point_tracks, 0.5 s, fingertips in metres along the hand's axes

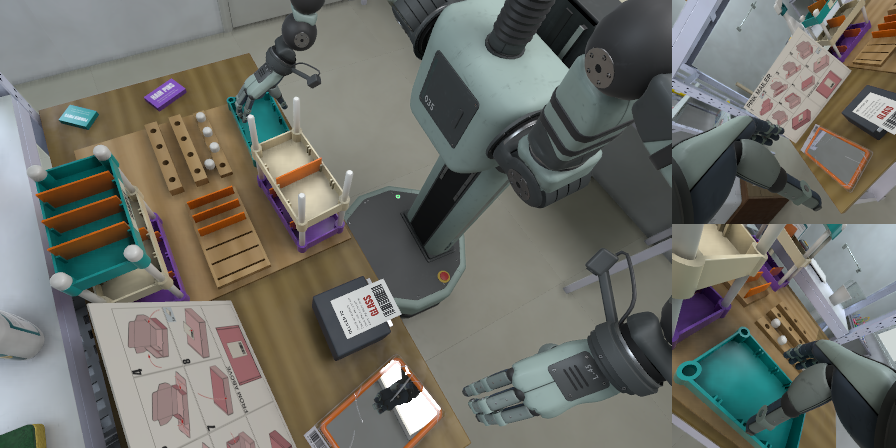R -168 -263 880, -7 43 90, -90 35 -24, 81, tips 13 -11 103, 18 89 104, 4 90 105, -11 90 102. L 202 181 444, -8 43 90, 91 -33 24, 81, tips 13 10 103, 18 -89 104, 3 -89 105, -11 -90 102. Base. Camera 1576, 8 -44 -90
0: (257.4, 69.6, 0.772)
1: (283.4, 104.6, 0.892)
2: (242.5, 116.6, 0.868)
3 thumb: (0.013, -0.011, 0.103)
4 index: (0.018, 0.089, 0.104)
5 middle: (0.004, 0.090, 0.105)
6 ring: (-0.011, 0.090, 0.102)
10: (571.6, 367.6, 0.336)
11: (539.3, 358.2, 0.456)
12: (470.8, 394.9, 0.432)
13 thumb: (0.013, 0.010, 0.103)
14 index: (0.018, -0.089, 0.104)
15 middle: (0.003, -0.089, 0.105)
16 ring: (-0.011, -0.090, 0.102)
base: (0.000, 0.000, 0.000)

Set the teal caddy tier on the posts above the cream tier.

0: (256.8, 68.2, 0.775)
1: (282.9, 103.5, 0.895)
2: (242.1, 115.4, 0.871)
10: (569.7, 359.6, 0.336)
11: (538.1, 353.0, 0.456)
12: (469.6, 389.4, 0.432)
base: (0.000, -0.003, 0.003)
